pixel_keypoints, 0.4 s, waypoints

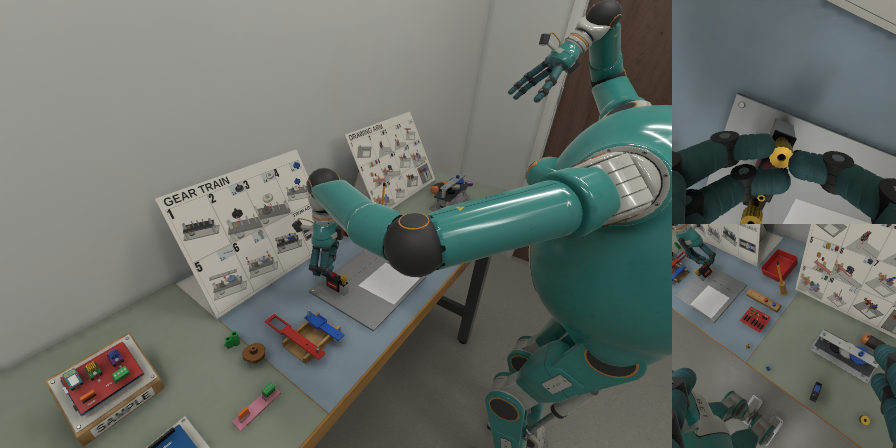R 527 -358 947, -61 70 37, 6 -43 90, 126, tips 0 -75 146, 12 74 147, -12 74 147. L -22 115 865, 2 86 51, 36 -48 80, 3, tips 0 12 129, 12 -14 131, -12 -3 128. Base. Camera 589, -2 -86 -51

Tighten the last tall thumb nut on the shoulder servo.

R725249499 L487508493492567485487570501t500493496i500506497m500500500 B500500500
